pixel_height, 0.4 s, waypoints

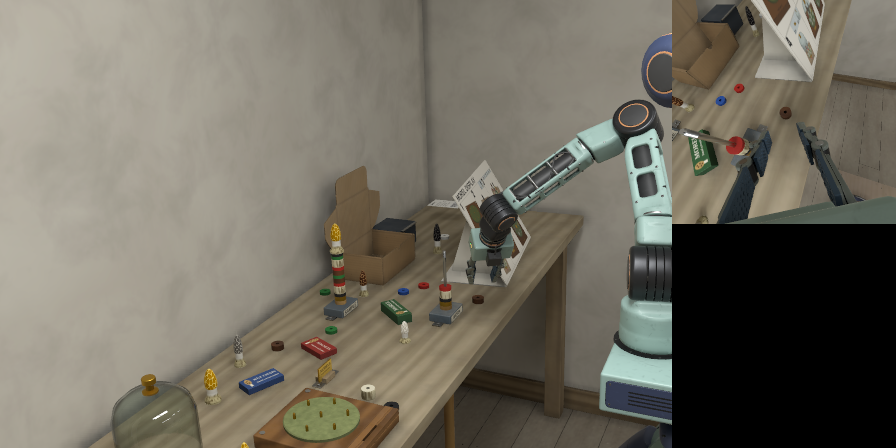R 325 775 1852, -3 79 61, 100 0 5, 46. Base. Camera 891, -2 31 95, 100 7 0

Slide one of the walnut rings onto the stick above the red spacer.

R476276081502532500500
